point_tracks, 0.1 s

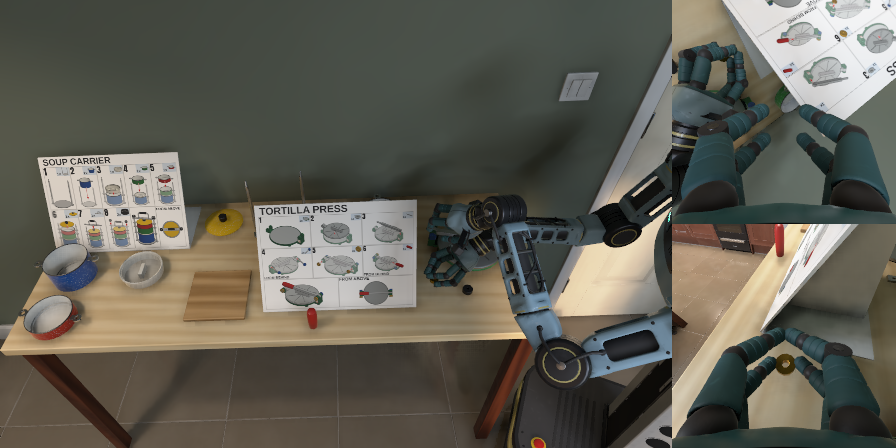R 266 143 1277, -77 58 25, -29 -67 68, 0, tips 19 -5 131, 19 8 131, -19 19 132, -19 -16 132. L 260 7 1152, -37 15 92, -82 -52 -25, 30, tips 18 23 131, 19 -23 131, -19 -23 131, -19 23 131. Base. Camera 1080, -4 -70 -71
0: (469.0, 250.1, 1.248)
1: (433.6, 277.7, 1.271)
2: (430.4, 272.3, 1.284)
3: (0.019, -0.005, 0.131)
4: (0.019, 0.008, 0.131)
5: (-0.019, 0.019, 0.132)
6: (-0.019, -0.016, 0.132)
10: (471.1, 218.1, 1.042)
11: (432.3, 220.7, 1.146)
12: (447.7, 231.2, 1.158)
13: (0.018, 0.023, 0.131)
14: (0.019, -0.023, 0.131)
15: (-0.019, -0.023, 0.131)
16: (-0.019, 0.023, 0.131)
base: (0.000, 0.000, 0.000)

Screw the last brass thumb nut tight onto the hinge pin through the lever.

0: (469.1, 249.7, 1.246)
1: (433.6, 277.4, 1.269)
2: (430.5, 272.0, 1.283)
3: (0.019, -0.003, 0.130)
4: (0.019, 0.005, 0.130)
5: (-0.019, 0.011, 0.130)
6: (-0.019, -0.009, 0.129)
10: (471.2, 218.1, 1.043)
11: (432.3, 220.7, 1.146)
12: (447.8, 231.2, 1.158)
13: (0.018, 0.023, 0.132)
15: (-0.019, -0.022, 0.131)
